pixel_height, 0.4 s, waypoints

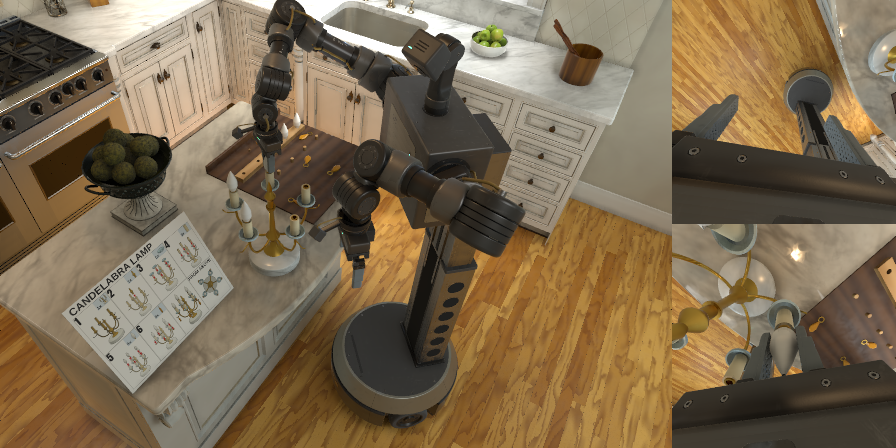R -170 1036 1226, 0 100 0, -46 0 89, 30. L 65 900 737, 0 100 0, -21 0 98, 110. Base. Camera 1341, 3 73 69, 100 -4 0

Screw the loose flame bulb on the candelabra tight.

R268164306500604500495 L349261441 B500500500
